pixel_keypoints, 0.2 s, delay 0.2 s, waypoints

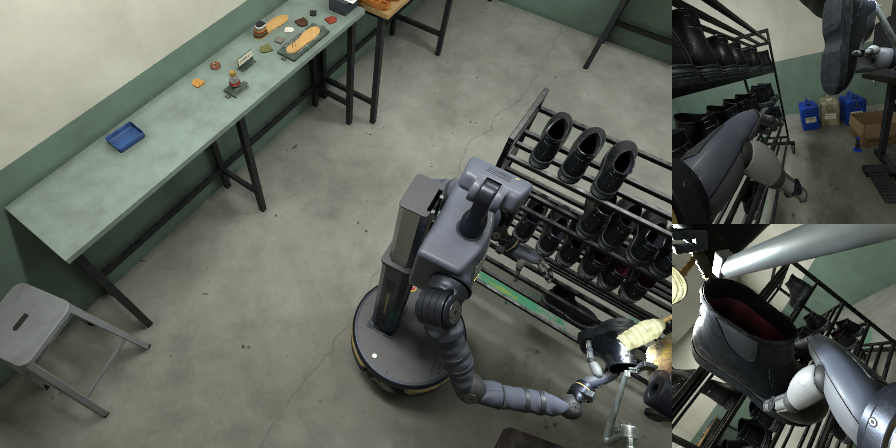R 853 393 1418, 17 -89 41, 98 12 -15, 65, tips 16 3 126, 20 82 125, 3 84 125, -12 85 122, -28 81 110. L 741 210 1683, 23 92 32, -87 5 49, 96, tips 15 12 123, 21 -106 124, 4 -106 125, -13 -107 122, -28 -104 102. Base. Camera 2283, -1 -53 -85

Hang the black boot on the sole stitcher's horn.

R768762487753698484778704486t504563483i500468492m501482496r501491500l500497500 L690539500677581500710581500 B500500500
